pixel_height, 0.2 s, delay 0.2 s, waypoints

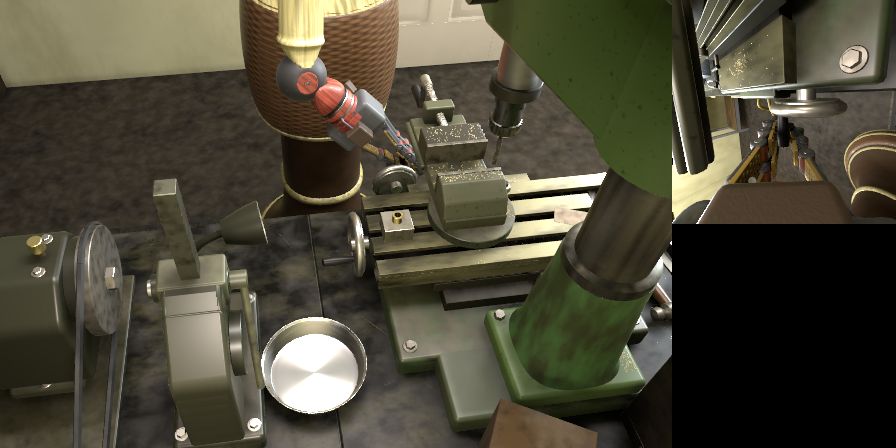R 140 752 811, 71 71 0, -70 70 -10, 14. Camera 797, 0 75 66, 100 0 0

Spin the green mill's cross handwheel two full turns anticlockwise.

R386180009501501500495
